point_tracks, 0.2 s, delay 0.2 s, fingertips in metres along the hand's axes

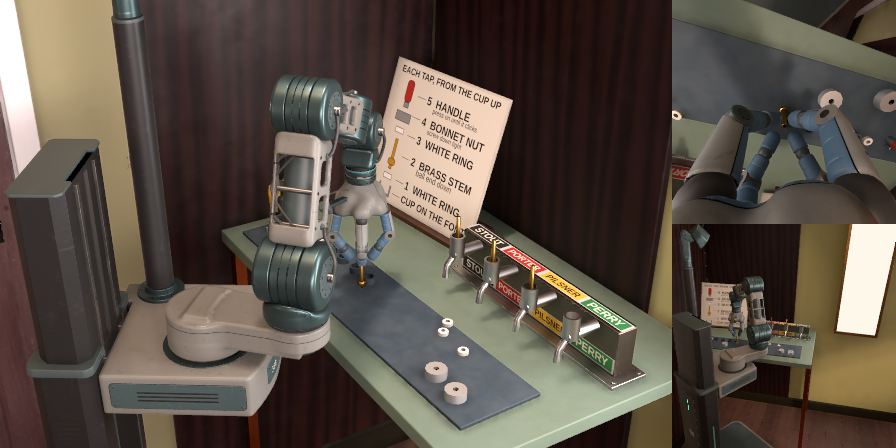R 50 56 1877, 2 89 46, -1 -46 89, 22, tips 0 -21 158, 21 0 158, 0 21 157, -21 0 157. Base. Camera 1011, -2 -89 -46
0: (359.7, 196.9, 1.822)
1: (360.5, 256.9, 1.859)
2: (359.8, 246.4, 1.896)
3 thumb: (0.000, -0.021, 0.158)
4 index: (0.021, 0.000, 0.158)
5 middle: (0.000, 0.021, 0.157)
6 ring: (-0.021, 0.000, 0.157)
base: (0.000, 0.000, 0.000)

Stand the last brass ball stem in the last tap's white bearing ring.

0: (359.8, 205.8, 1.830)
1: (360.6, 265.4, 1.867)
2: (359.9, 254.7, 1.905)
6 ring: (-0.021, 0.000, 0.158)
